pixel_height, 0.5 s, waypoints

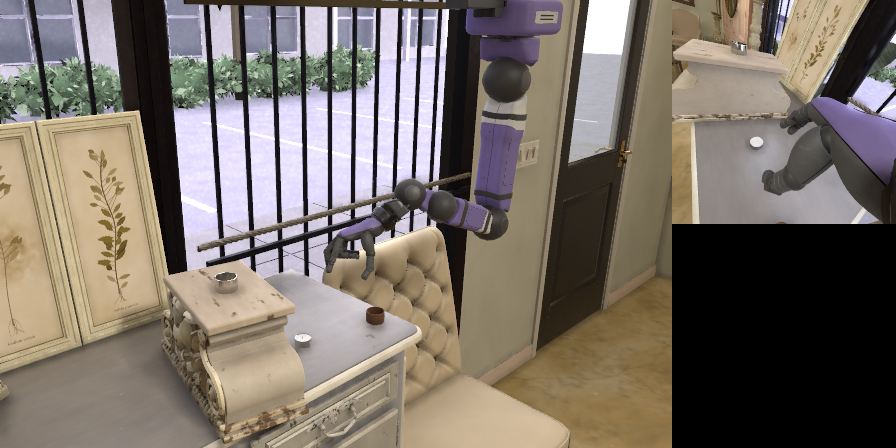R 27 549 1273, -18 89 -42, -98 -16 8, 68, tips 15 6 122, 24 89 123, 6 89 123, -9 31 79, -18 32 70. Base. Camera 703, 0 32 95, 100 0 0

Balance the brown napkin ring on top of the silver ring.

R382290068506501491501t500500500i500500500m500500500r500500500l500500501
